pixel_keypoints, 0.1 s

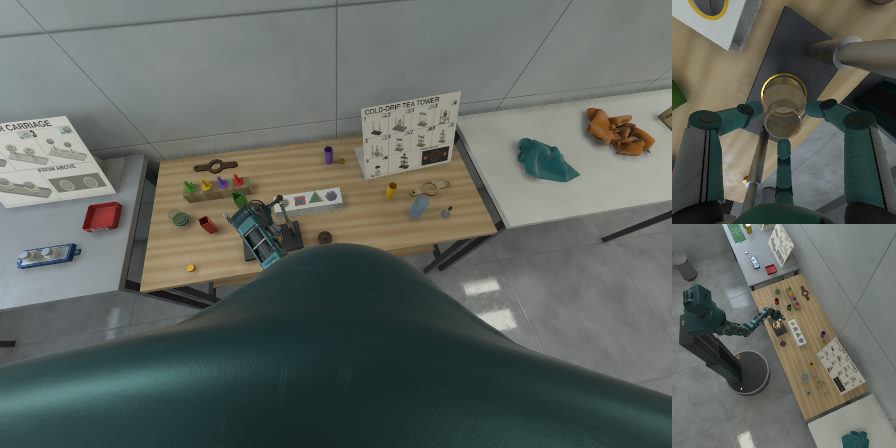R -255 24 915, 0 43 90, 22 88 -42, 57, tips 0 -37 152, 32 19 152, -32 19 152. Base. Camera 948, 0 -43 -90

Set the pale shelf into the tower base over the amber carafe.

R418482478428488483430522478t500493500i506503500m494503500 B500500500
